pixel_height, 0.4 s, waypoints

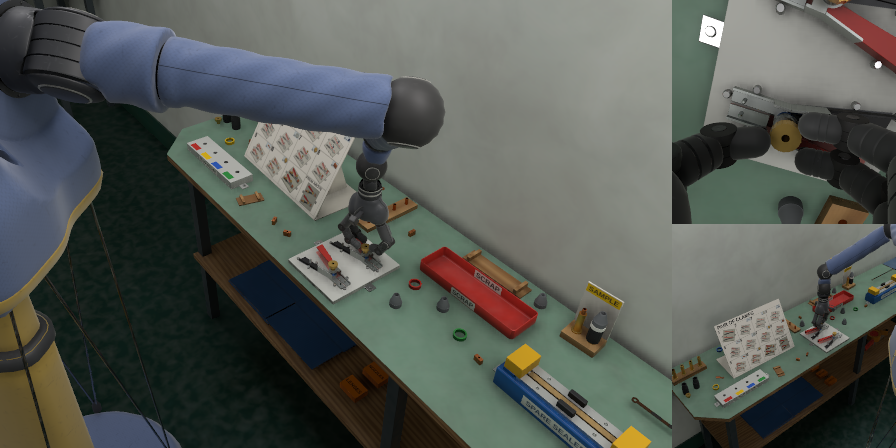R 109 1111 1285, 0 100 0, -80 0 60, 19, tips 0 -22 159, 15 20 160, -15 20 160. Base. Camera 1163, 2 63 78, 100 -2 0

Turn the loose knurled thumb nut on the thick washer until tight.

R365246052500411500501t500500500i500500500m500500500 B500500500
